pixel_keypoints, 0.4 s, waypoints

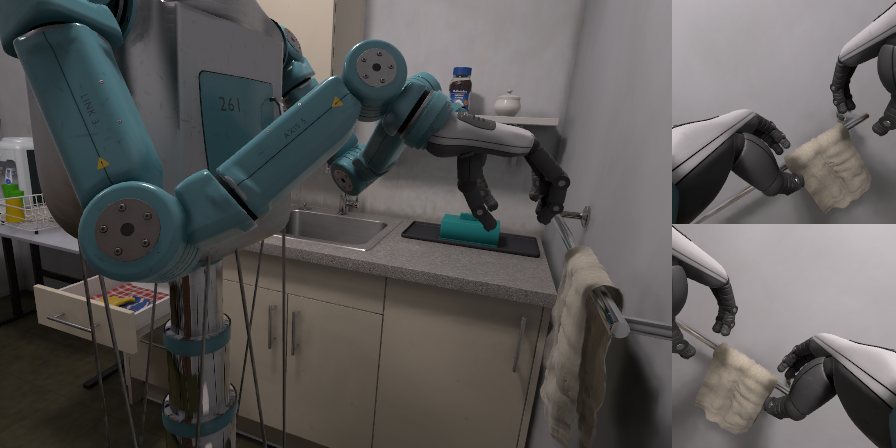R 206 -12 474, 37 87 32, 88 -22 -42, 42, tips 15 19 124, 21 76 125, 4 75 125. L 252 -39 587, 20 97 -13, -88 24 41, 42, tips 15 -19 124, 21 -75 125, 4 -75 125. Base. Camera 706, 5 -97 -25

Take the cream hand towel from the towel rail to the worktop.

R737365456718525466776515470t500500500i500500500m500500500 L717362461705493471758482468t500500500i500500500m500500500
